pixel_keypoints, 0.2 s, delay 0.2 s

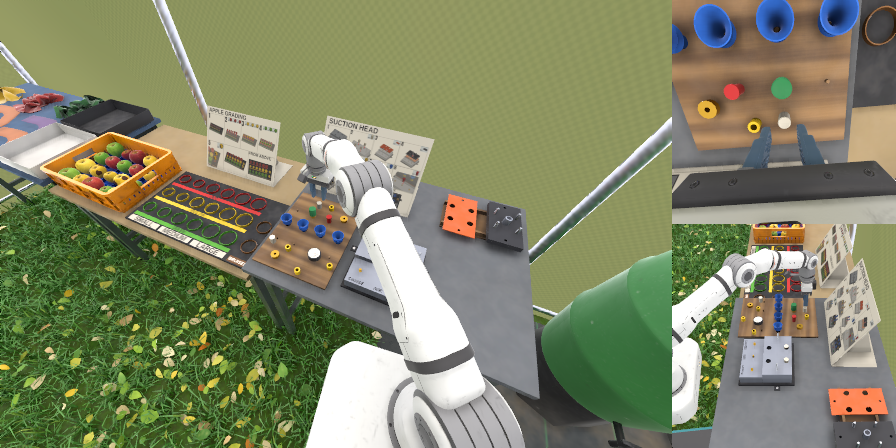R -67 -111 955, 0 65 76, -91 -31 27, 33. Base. Camera 737, 0 -64 -77

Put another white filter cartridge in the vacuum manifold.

R480420505488461505476455505
